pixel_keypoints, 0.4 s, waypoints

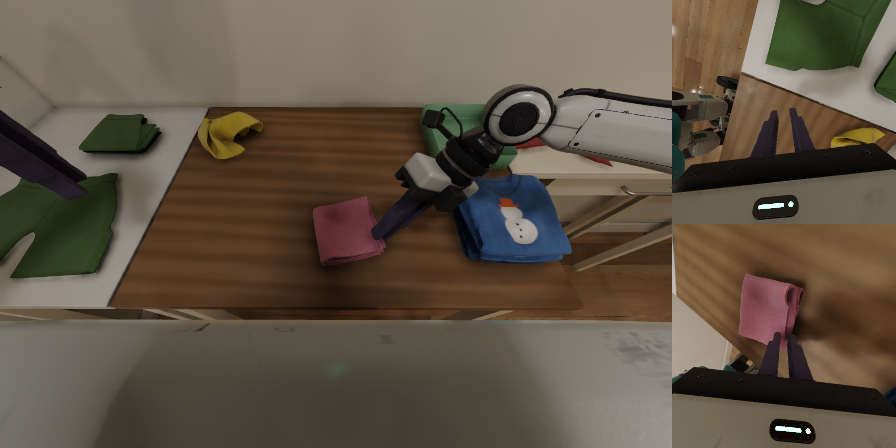R 92 16 443, -48 57 66, 84 6 54, 14. L -391 -61 330, 0 49 87, -50 -76 43, 22. Base. Head 0 58. Camera 422, 0 -53 -85

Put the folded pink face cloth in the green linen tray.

R591448492540508496552509495 B500500500
